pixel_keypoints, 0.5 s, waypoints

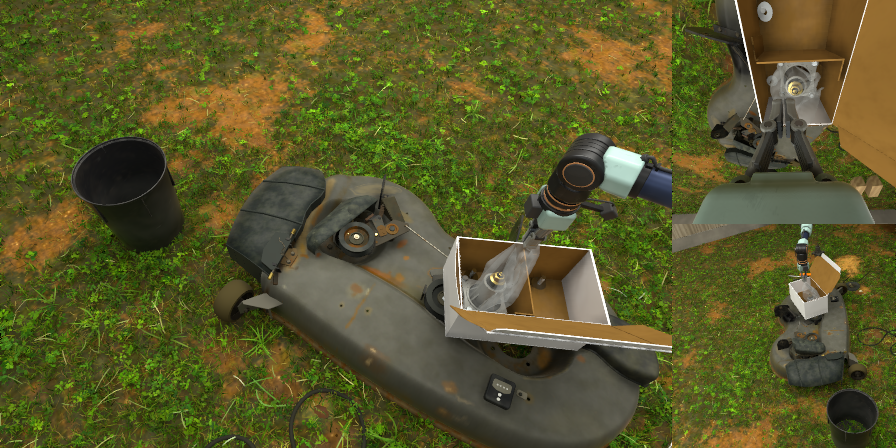R 397 32 903, -2 56 83, -11 82 -56, 2. Base. Camera 1158, 1 -57 -82

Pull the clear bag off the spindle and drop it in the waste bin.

R734399383704462395705472398 B500500500
